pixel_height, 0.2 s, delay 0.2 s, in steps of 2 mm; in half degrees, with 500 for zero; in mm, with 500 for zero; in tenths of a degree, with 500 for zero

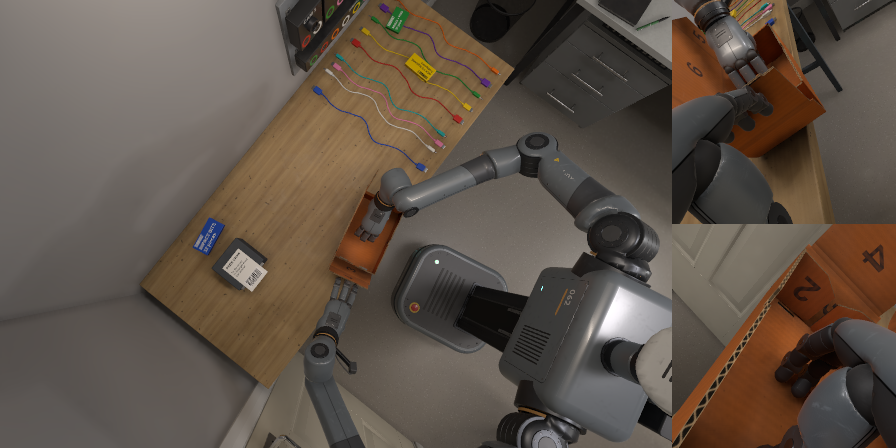R 120 1229 96, -7 100 2, -45 -1 -89, 54, tips 17 12 123, 27 85 125, 6 82 124, -16 83 121. L 12 1139 -163, -2 100 -2, -37 -3 -93, 96, tips 17 37 107, 32 -130 106, 6 -131 108, -21 -131 104. Base. Camera 2068, 0 100 8, 100 0 0

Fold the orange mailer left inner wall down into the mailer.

R372224414500500499499t500500501i500497500m500500500r500500500 L338309464500500500500t500500500i500501500m500499499r500500500
